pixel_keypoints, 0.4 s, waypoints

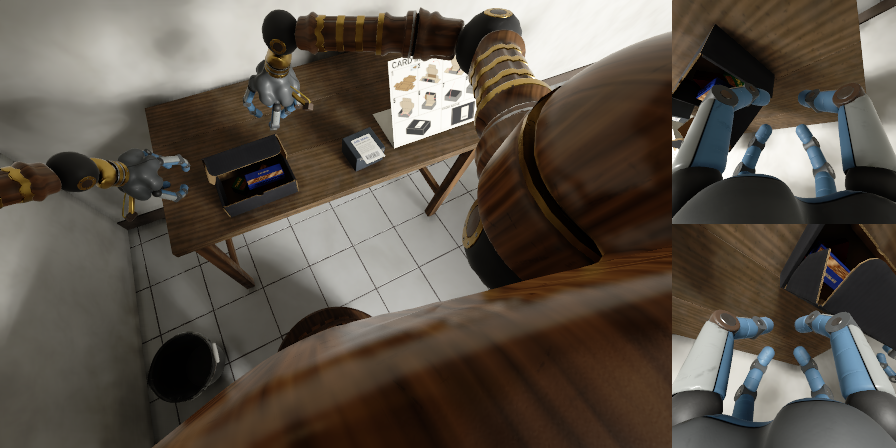R -199 -341 868, -29 24 93, -94 9 -32, 50, tips 0 -34 178, 34 0 179, 0 35 179, -35 0 178. L -488 -144 853, 17 -13 98, -80 56 22, 62, tips 0 41 179, 41 0 179, 0 -41 179, -41 0 179. Base. Camera 1682, 0 -41 -91

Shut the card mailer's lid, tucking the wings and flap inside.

R422287463440338461413332476t500499501i500500500m500500500r500500500 L308432521339455517353420511i500499500m500500500r501500500 B500500500
